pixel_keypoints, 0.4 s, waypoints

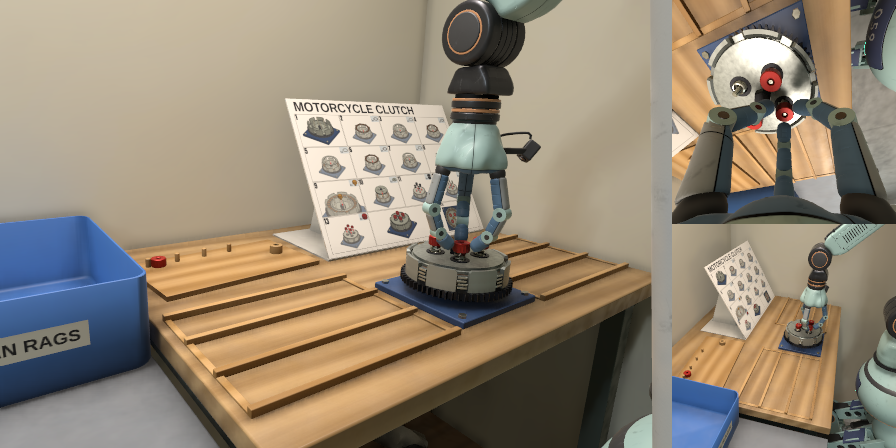R 167 18 637, -4 97 24, -21 22 -95, 26, tips 0 -21 147, 18 10 147, -18 11 147. Base. Camera 258, 4 -97 -24

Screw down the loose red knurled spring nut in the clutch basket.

R634387500614516495635528506t500501500i499500499m500500500 B500500500
